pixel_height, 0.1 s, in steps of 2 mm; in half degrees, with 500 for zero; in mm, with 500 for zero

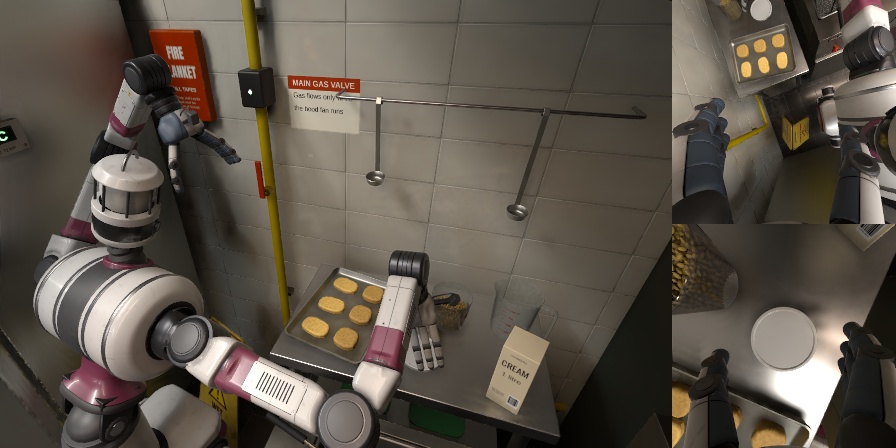R 204 715 601, 24 97 4, 3 3 -100, 126, tips 0 -75 145, 23 74 147, 0 74 147, -23 74 147. L -313 353 790, 40 91 -15, -67 17 -72, 126, tips 0 76 145, 23 -74 147, 0 -74 147, -23 -74 147. Camera 1630, -1 54 84, 100 1 0

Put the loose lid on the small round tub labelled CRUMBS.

R422336456499500502500t500502500i500498500m500498500r500498500 L206171638500500500500
